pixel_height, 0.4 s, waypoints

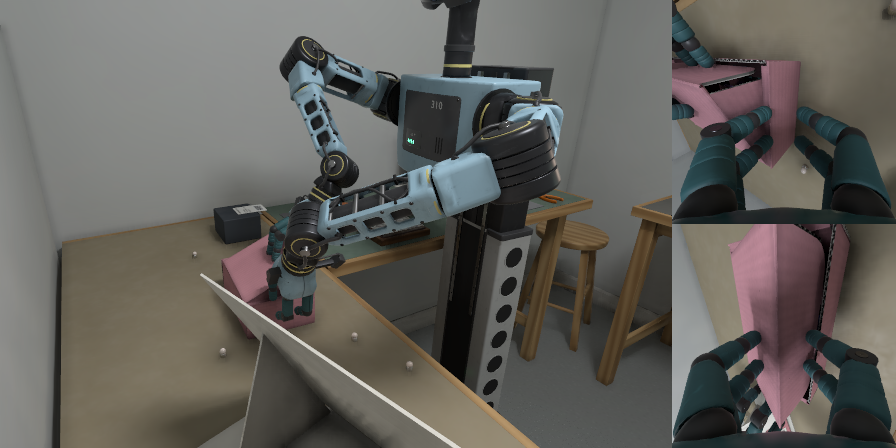R -102 413 839, -51 82 -25, 74 57 36, 45, tips 18 -31 131, 19 30 132, -19 30 131, -19 -31 131. L -89 443 711, -23 86 46, 38 51 -77, 24, tips 19 20 131, 19 -20 131, -19 -20 131, -19 20 131. Base. Camera 521, 0 37 93, 100 -1 0

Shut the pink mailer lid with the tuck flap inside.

R288255110515502470496t500502500i500498499m500499500r500503500 L284304072499502499485t500500500i500505500m500504499r500499500 B500500500
